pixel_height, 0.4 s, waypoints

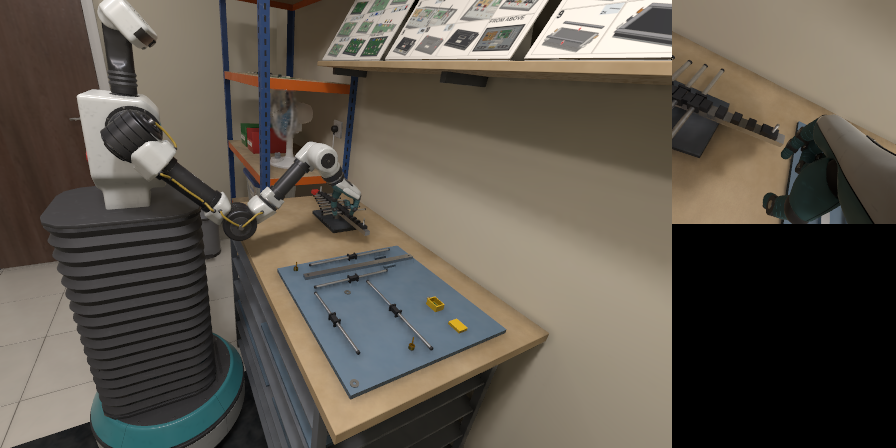R 61 404 968, -7 99 13, 95 2 32, 28, tips 15 17 125, 15 76 126, 7 43 74, -10 40 66, -22 39 60. Base. Camera 542, 4 42 91, 100 -9 0

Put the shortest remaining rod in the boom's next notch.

R343211139499502500499t500500500i500500500m500500500r500500500l501500500 B500500500
